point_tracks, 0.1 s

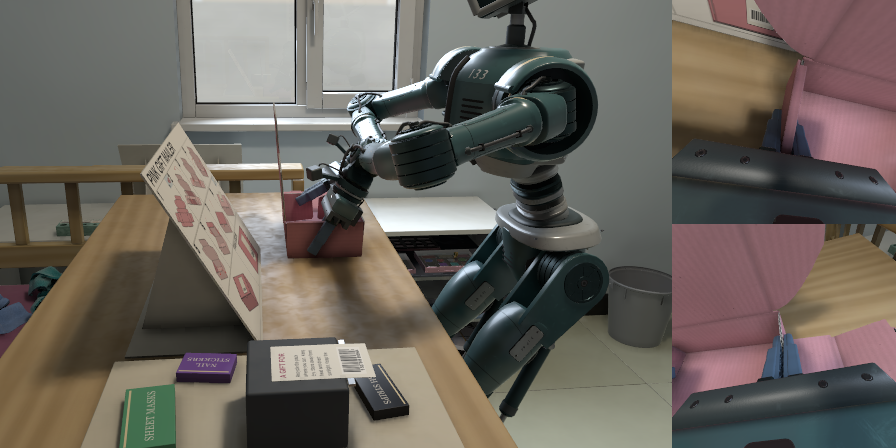R -81 -58 1475, -87 50 -3, -21 -30 93, 2. L -44 45 1270, -52 83 21, -11 -31 94, 9. Base. Camera 458, 2 -95 -31
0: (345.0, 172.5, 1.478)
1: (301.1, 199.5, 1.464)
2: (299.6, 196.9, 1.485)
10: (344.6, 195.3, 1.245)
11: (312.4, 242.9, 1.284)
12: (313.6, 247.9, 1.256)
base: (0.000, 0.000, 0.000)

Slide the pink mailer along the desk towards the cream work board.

0: (345.2, 174.0, 1.477)
1: (301.7, 201.8, 1.463)
2: (300.0, 199.0, 1.485)
10: (345.0, 199.6, 1.244)
11: (311.7, 246.6, 1.282)
12: (312.6, 251.2, 1.256)
base: (-0.001, 0.032, 0.000)
